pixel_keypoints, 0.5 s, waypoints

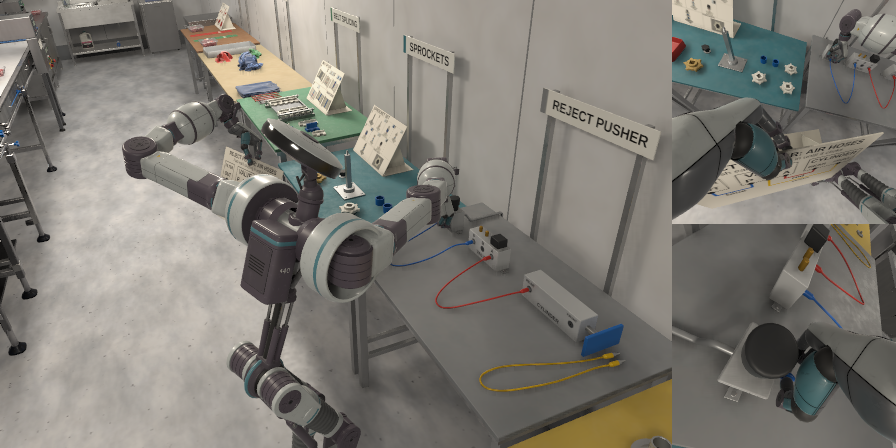R 443 -4 2301, -9 65 75, 24 75 -62, 0, tips 22 43 132, 27 70 135, 9 56 79. L -338 -251 2172, 12 96 -24, -67 -10 -73, 0, tips 22 -47 153, 31 -63 154, 5 -66 154. Base. Camera 1240, -6 -86 -51

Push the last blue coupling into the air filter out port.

R611474496602496498602499502t505518491i504483490m500500500 L415365499415405499419407499t504466484i497519490m502514493 B500500500
